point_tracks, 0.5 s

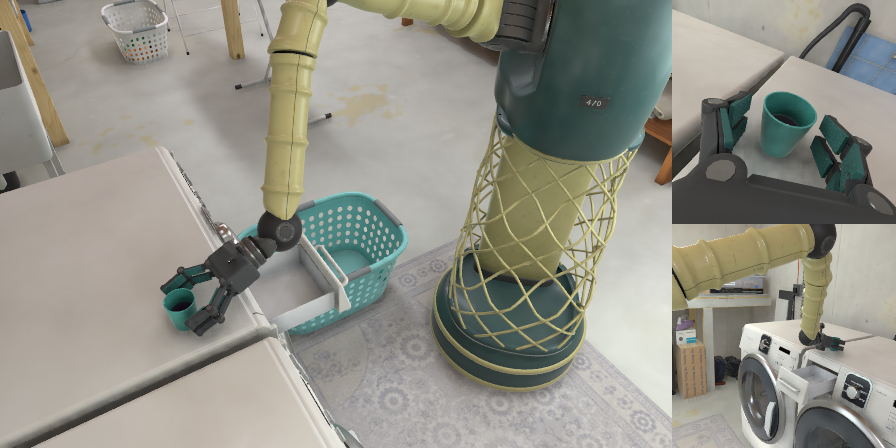R -281 156 988, -75 63 -20, -61 -54 57, 87. Camera 825, -2 -73 -69
0: (233.9, 265.4, 1.012)
1: (196.1, 326.5, 0.958)
2: (170.0, 289.9, 1.019)

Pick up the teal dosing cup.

0: (231.9, 267.5, 1.012)
1: (190.6, 324.0, 0.963)
2: (170.6, 295.8, 1.010)
